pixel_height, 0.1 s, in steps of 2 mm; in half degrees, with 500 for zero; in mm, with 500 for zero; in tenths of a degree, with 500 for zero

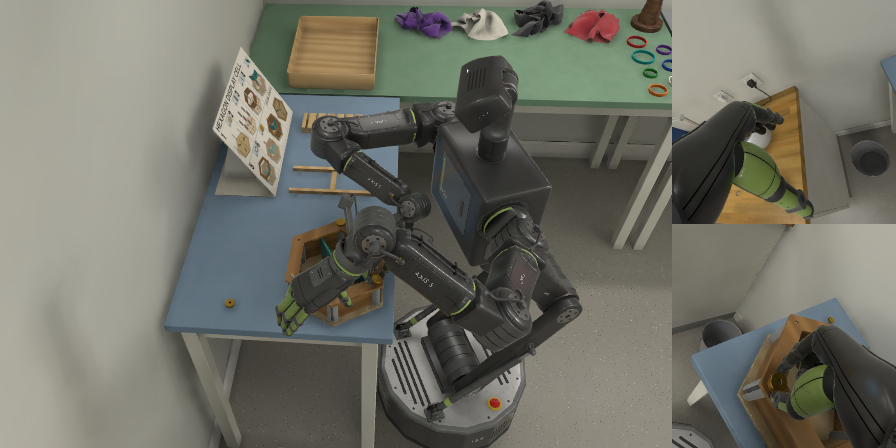R 63 1243 927, 0 100 0, -91 0 -42, 11, tips 11 27 125, 17 62 126, 7 45 69, -10 42 62, -22 41 56. L -64 921 617, 1 100 0, 97 -1 26, 96, tips 15 12 123, 21 -106 124, 4 -106 125, -13 -107 122, -28 -104 102. Base. Camera 2207, -2 75 67, 100 3 0

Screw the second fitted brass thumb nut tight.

R375277482500501500489t506511497i500490497m500500500r500500499l500500500 L315309643 B500500500
